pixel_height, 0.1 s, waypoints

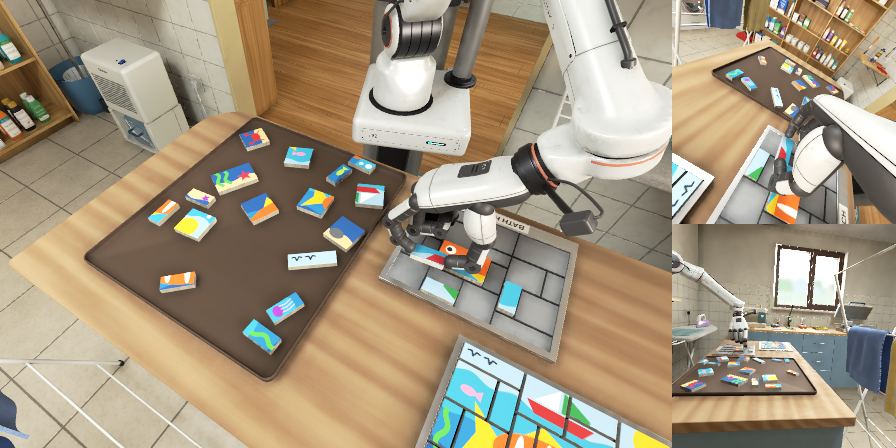R 146 483 318, -9 98 -15, -90 -2 44, 28, tips 23 33 155, 24 100 157, 9 64 90, -14 61 81, -31 59 73. Base. Camera 526, 0 78 63, 100 0 0

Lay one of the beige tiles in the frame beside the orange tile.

R446273032499506498484t501513496i502486495m500499501r500500500l500500500 B500500500
